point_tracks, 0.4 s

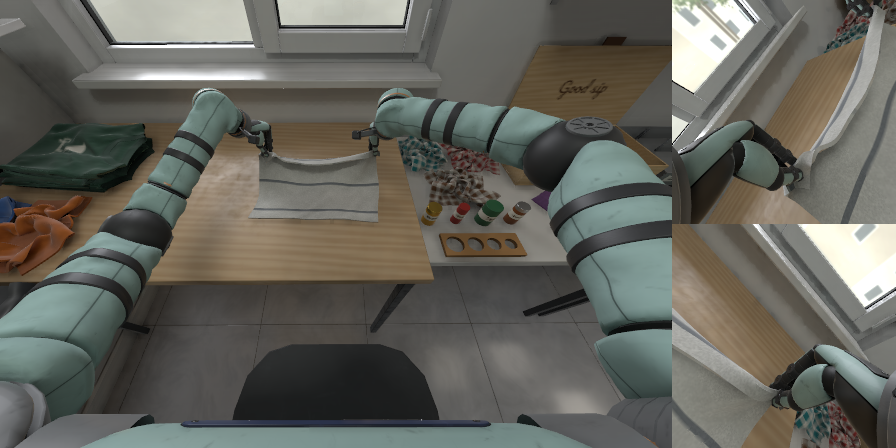R 109 -219 665, 0 52 85, 0 -85 52, 0, tips 6 31 105, 19 38 104, 4 46 107. L -202 -218 665, 2 53 85, -38 79 -48, 1, tips 15 -27 105, 19 -42 106, 3 -40 105. Base. Head 0 49. Camera 1381, 0 -58 -82
0: (378.6, 110.8, 0.562)
1: (372.1, 151.5, 0.660)
2: (371.5, 146.9, 0.670)
3: (0.006, 0.031, 0.105)
4: (0.019, 0.038, 0.104)
5: (0.004, 0.046, 0.107)
10: (253.5, 111.0, 0.563)
11: (265.0, 151.7, 0.660)
12: (268.7, 147.2, 0.670)
13: (0.015, -0.027, 0.105)
14: (0.019, -0.042, 0.106)
15: (0.003, -0.040, 0.105)
base: (0.000, 0.000, 0.000)
head: (-0.001, 0.851)

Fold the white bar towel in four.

0: (378.7, 110.3, 0.562)
1: (372.1, 151.0, 0.660)
2: (371.5, 146.3, 0.670)
3: (0.014, 0.053, 0.097)
4: (0.016, 0.027, 0.098)
5: (0.004, 0.036, 0.102)
10: (253.5, 110.3, 0.562)
11: (265.1, 150.8, 0.660)
12: (268.6, 146.5, 0.669)
13: (0.015, -0.049, 0.097)
14: (0.016, -0.027, 0.098)
15: (0.004, -0.034, 0.102)
head: (-0.003, 0.851)
